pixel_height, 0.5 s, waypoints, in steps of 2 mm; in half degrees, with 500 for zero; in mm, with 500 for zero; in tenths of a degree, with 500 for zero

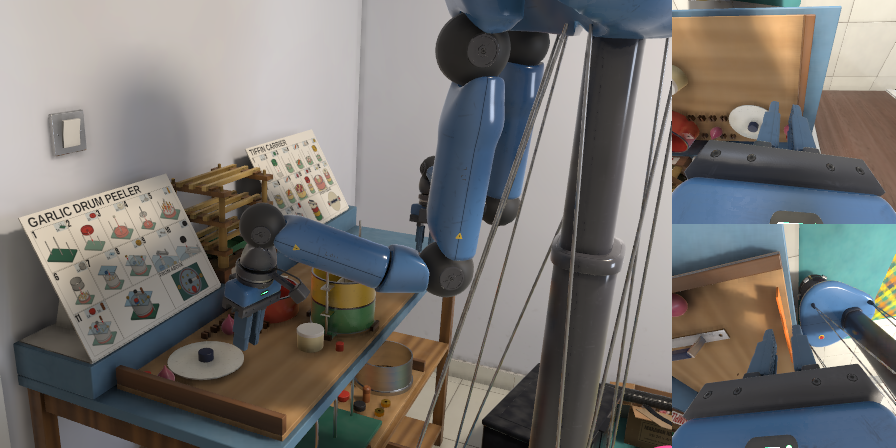R 265 608 1724, -7 99 -16, 91 0 -42, 24. L -145 545 1042, -15 98 12, -59 1 -81, 16. Base. Camera 1480, 1 30 95, 100 -3 0

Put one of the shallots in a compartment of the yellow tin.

R423263413499499501500 L245338468 B500500500
